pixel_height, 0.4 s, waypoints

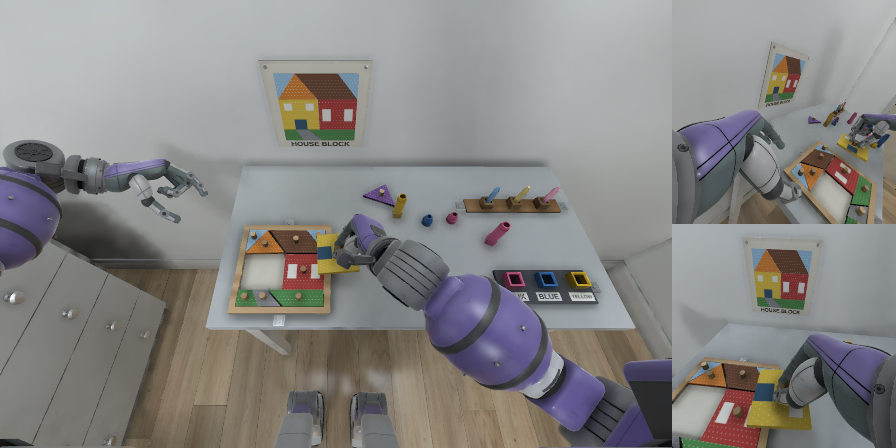R 6 500 245, -50 87 6, 17 3 98, 2, tips 15 35 125, 16 58 126, 6 44 69, -10 41 61. L -298 455 323, 66 64 -38, -50 0 -87, 38, tips 15 -10 124, 15 -83 125, 6 -44 74, -10 -40 66. Base. Head 0 59. Camera 592, 0 86 52, 100 0 0

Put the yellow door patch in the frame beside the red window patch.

R297250089499449499499t501506498i501494498m500500500r500500500 L187203136500500500501t500500500i500500500m499500500r500500500 B500500500
